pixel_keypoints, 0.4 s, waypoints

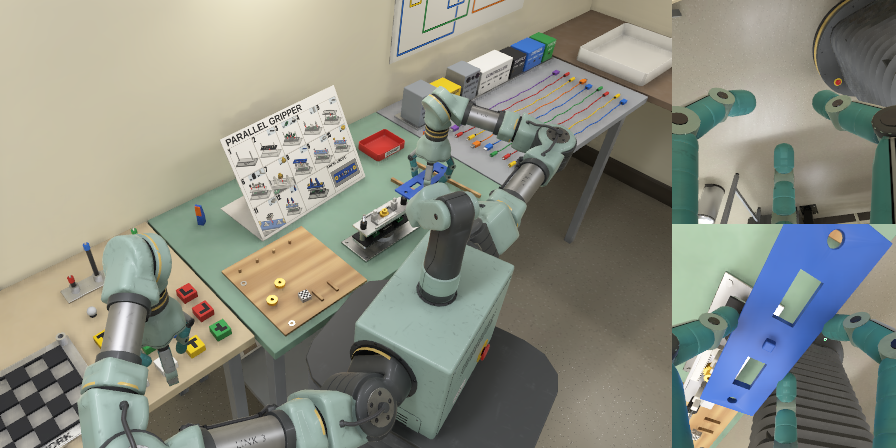R 252 -117 1588, -2 73 68, 70 50 -51, 66, tips 0 -46 146, 32 22 146, -33 22 146. L -284 229 971, -3 74 67, 55 -55 63, 50, tips 0 33 147, 29 -16 147, -29 -17 146. Base. Camera 1130, 3 -74 -67

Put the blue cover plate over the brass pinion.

R561402470547447470566467473t500512498i494494498m507493498 L317634500346679501314726498t500500500i500500500m500500500 B500500500
